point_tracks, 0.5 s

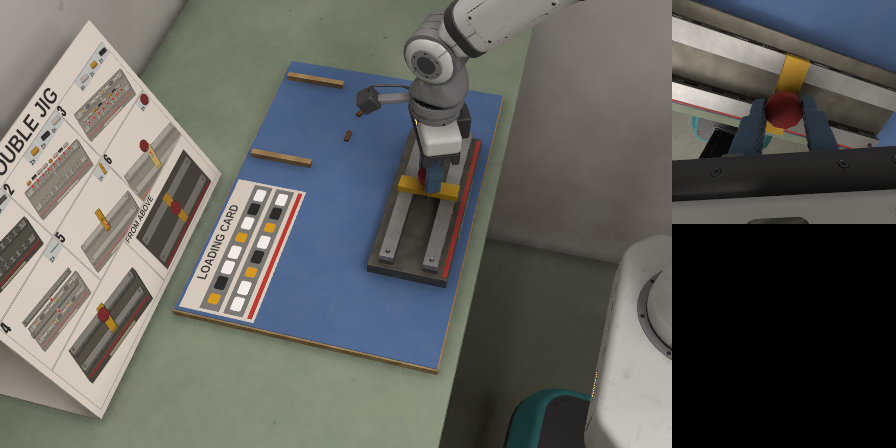R 130 -69 1225, 3 63 78, -13 -77 63, 32. Camera 991, -3 -63 -77
0: (434.3, 109.3, 1.132)
1: (432.7, 186.6, 1.209)
2: (425.3, 159.1, 1.241)

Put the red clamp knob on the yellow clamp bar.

0: (434.6, 109.9, 1.133)
1: (423.5, 176.7, 1.222)
2: (434.3, 170.0, 1.230)
